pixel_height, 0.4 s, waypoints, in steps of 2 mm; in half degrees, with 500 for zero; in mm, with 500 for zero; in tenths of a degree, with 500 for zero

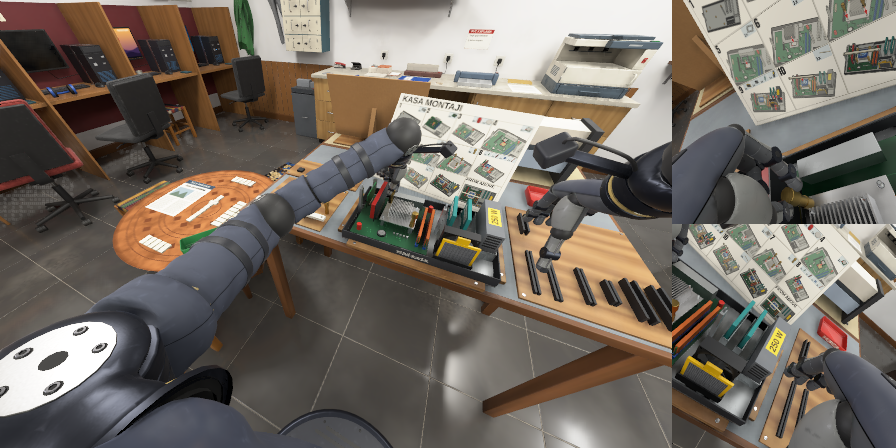R 332 267 255, 0 100 0, 44 0 90, 96, tips 15 -12 123, 21 106 124, 4 106 125, -13 107 122, -28 104 102. L 167 373 553, 0 100 1, -17 1 -98, 0, tips 6 -37 124, 25 -54 125, 7 -44 70, -10 -41 62, -22 -40 56. Base. Camera 1263, 0 68 73, 100 0 0

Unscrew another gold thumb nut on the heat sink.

R537237498t500500500 L392188445500500500501t512491496i494508496m500500500r500500500l501500499 B500500500
